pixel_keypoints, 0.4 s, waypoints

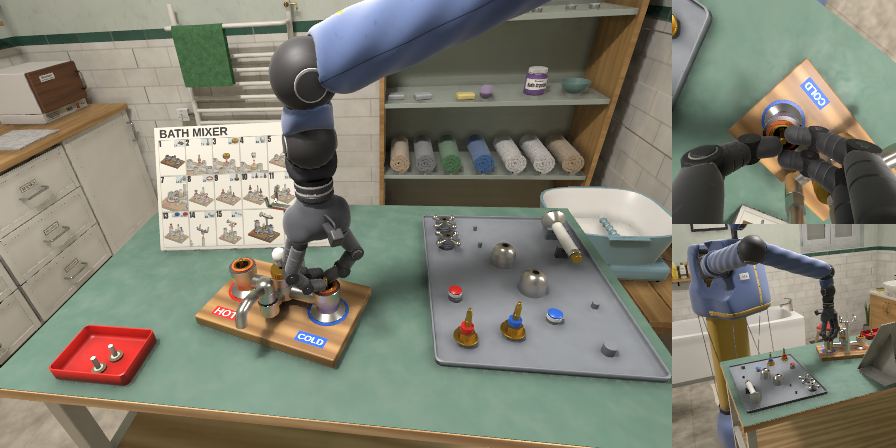R -23 103 698, 6 84 54, -93 24 -28, 0, tips 0 -13 159, 15 10 160, -15 4 159. Base. Camera 552, -6 -84 -54

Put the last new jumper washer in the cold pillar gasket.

R481501500495581502478588498t500492500i500508500m500510500 B500500500
